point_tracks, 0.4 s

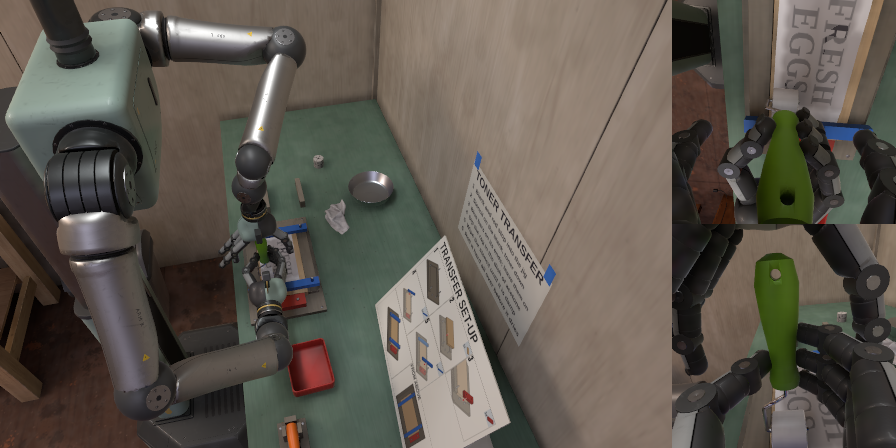R -185 85 1252, -18 -76 63, 98 -15 10, 15, tips 0 -18 144, 23 16 146, 0 15 146, -23 16 146. L -187 75 1246, 2 67 74, 98 -17 13, 120, tips 0 69 145, 23 -101 131, 0 -68 147, -23 -102 129. Base. Camera 1108, -2 -67 -74
0: (267.2, 295.9, 1.177)
1: (256.2, 257.1, 1.251)
2: (269.9, 255.0, 1.254)
3: (0.000, -0.018, 0.144)
4: (0.023, 0.016, 0.146)
5: (0.000, 0.015, 0.146)
6: (-0.023, 0.016, 0.146)
10: (255.4, 220.6, 1.157)
11: (288.8, 247.6, 1.255)
12: (234.4, 257.3, 1.236)
13: (0.000, 0.069, 0.145)
14: (0.023, -0.101, 0.131)
15: (0.000, -0.068, 0.147)
16: (-0.023, -0.102, 0.129)
base: (0.000, 0.000, 0.000)

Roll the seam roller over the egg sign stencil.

0: (267.2, 296.0, 1.177)
1: (259.1, 256.8, 1.252)
2: (267.1, 255.6, 1.254)
3: (0.000, 0.009, 0.131)
4: (0.023, 0.000, 0.139)
5: (0.000, 0.002, 0.140)
6: (-0.023, 0.000, 0.139)
10: (255.6, 220.4, 1.158)
11: (289.0, 247.3, 1.256)
12: (234.6, 257.0, 1.238)
13: (0.000, 0.070, 0.145)
14: (0.023, -0.102, 0.129)
15: (0.000, -0.068, 0.146)
16: (-0.023, -0.103, 0.129)
